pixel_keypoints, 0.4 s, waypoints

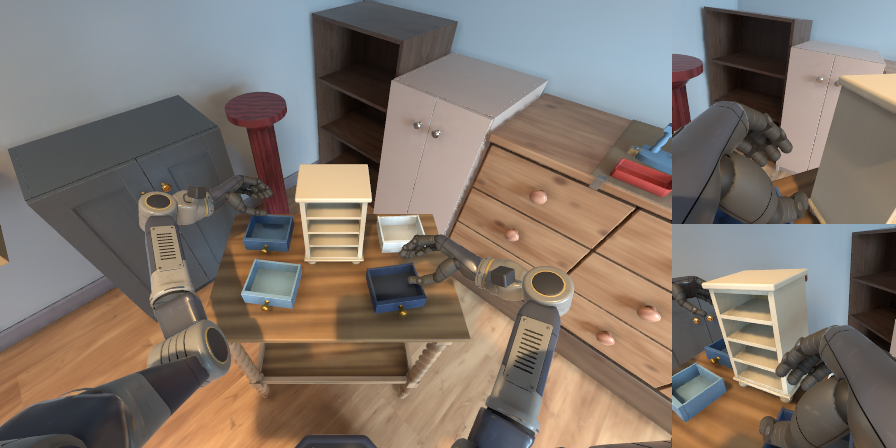R 156 88 622, -77 39 51, -18 -89 42, 41, tips 15 18 124, 21 75 125, 4 75 125, -12 76 122, -28 78 109. L -181 -55 748, 76 35 55, -10 89 -44, 41, tips 15 -19 124, 21 -75 126, 4 -75 125, -12 -76 122, -28 -78 109. Base. Head 0 48. Camera 1460, 0 -67 -75

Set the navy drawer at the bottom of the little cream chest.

R614571619t500500500i500500499m500500500r500500500l500500500 L393479599433516594436491587t500500500m500500500r500500500l500499500 B500500500 E501500
